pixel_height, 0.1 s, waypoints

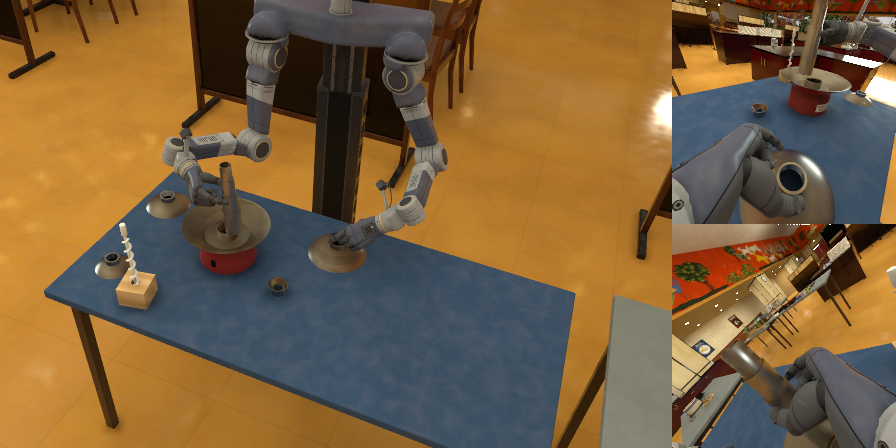R -232 1078 1387, 95 19 -24, -24 1 -97, 23, tips 14 21 124, 14 72 125, 6 45 63, -10 43 56, -22 42 51. L 96 1256 1449, -44 73 52, 76 0 64, 49, tips 15 -3 124, 15 -91 125, 6 -44 74, -10 -40 66, -22 -39 60. Base. Camera 1338, 4 64 77, 100 -6 0

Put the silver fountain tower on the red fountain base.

R223190254501500506485t504530491i505470490m500500500r500500500l500500500 L342234083500500500499t500500500i500500500m500500500r500500500l501500499 B500499500
